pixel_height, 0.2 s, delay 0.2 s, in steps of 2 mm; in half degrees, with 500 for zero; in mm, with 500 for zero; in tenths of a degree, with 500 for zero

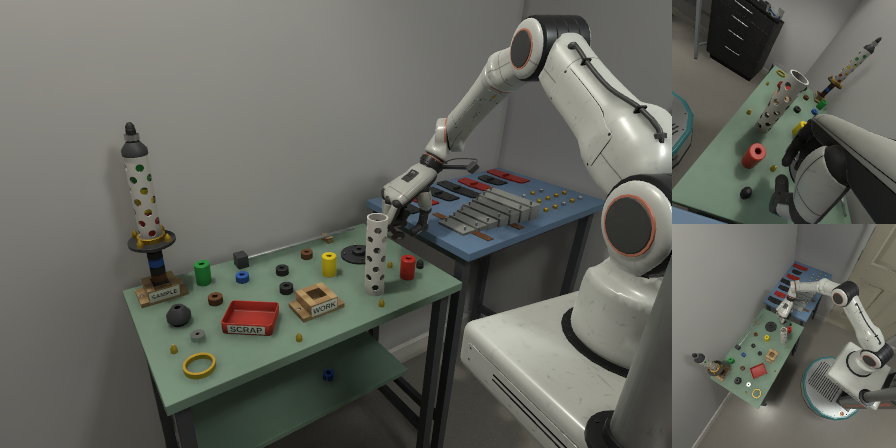R 187 526 1046, 1 100 -1, -91 1 -41, 7, tips 24 45 154, 26 84 156, 9 62 105, -15 57 94, -30 55 85. Base. Camera 1330, 0 42 91, 100 0 0

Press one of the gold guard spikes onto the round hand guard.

R391251378501483501498t500503500i499502500m500500501r500500501l500500501 B500500500
